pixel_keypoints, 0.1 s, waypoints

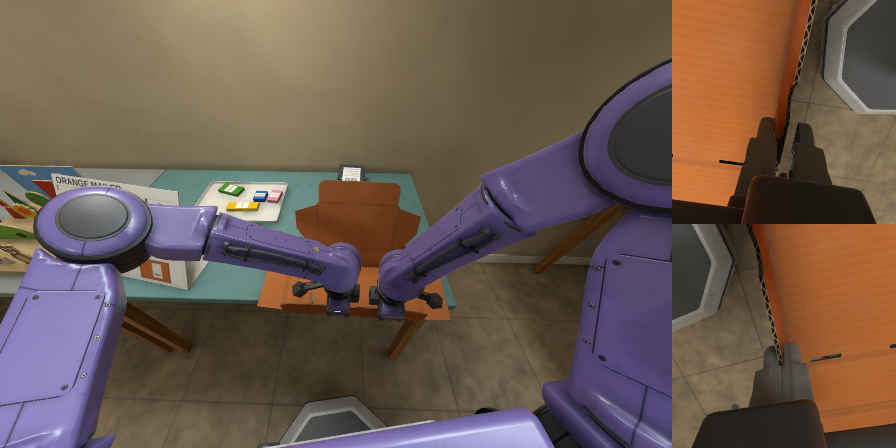R 123 225 582, 1 62 78, 7 -78 62, 3. L 7 220 585, 0 66 75, -7 75 -66, 16. Base. Camera 638, 0 -69 -72

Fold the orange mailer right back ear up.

R555602499546632503546624495 L498584457499628461498608463
